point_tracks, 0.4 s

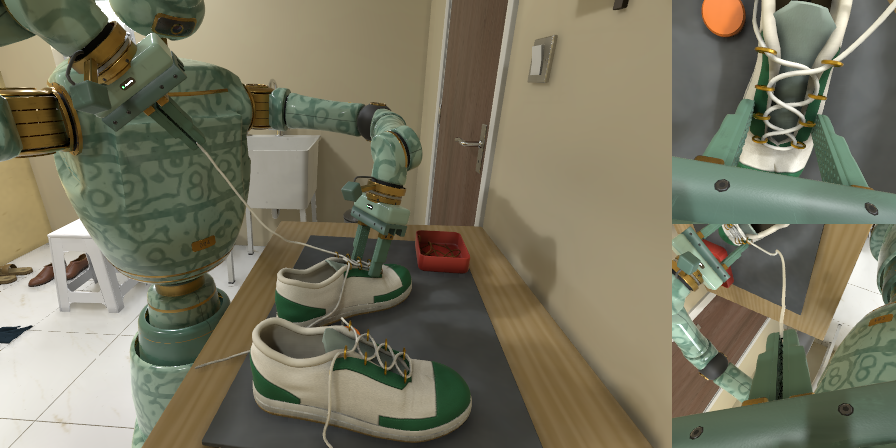R -200 -121 501, 42 50 75, -82 57 8, 2. L 56 72 668, -23 94 24, -46 -32 83, 52. Base. Camera 406, 0 -93 -37
0: (116.4, 65.1, 0.410)
1: (198.5, 132.1, 0.500)
2: (186.1, 141.3, 0.502)
10: (381.7, 199.8, 0.639)
11: (355.2, 253.9, 0.698)
12: (375.7, 269.8, 0.638)
base: (0.000, 0.000, 0.000)

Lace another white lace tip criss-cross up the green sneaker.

0: (153.5, 53.2, 0.465)
1: (216.4, 122.8, 0.550)
2: (205.0, 129.1, 0.552)
10: (394.6, 201.8, 0.626)
11: (369.1, 255.1, 0.691)
12: (381.2, 271.3, 0.631)
